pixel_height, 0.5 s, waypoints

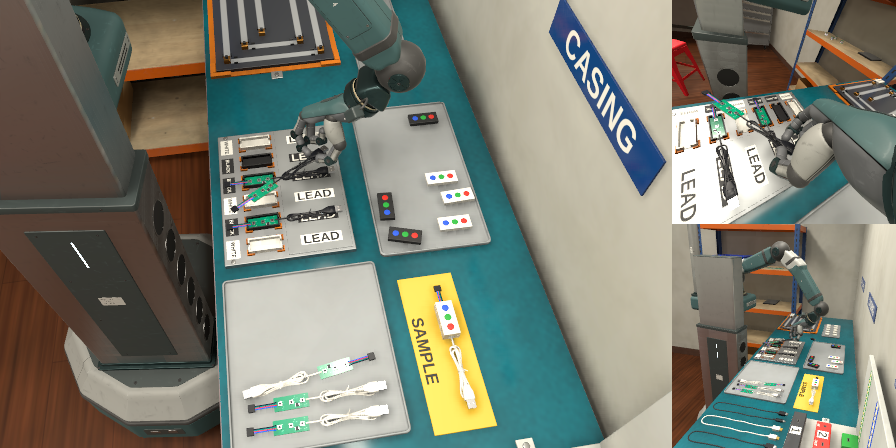R -45 783 673, -19 90 -38, -77 11 63, 4, tips 18 33 106, 18 60 108, 7 45 63. Base. Camera 846, -1 82 57, 100 1 0

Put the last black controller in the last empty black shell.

R313160063500500500496t500502499i500496498m500500500 B635482343
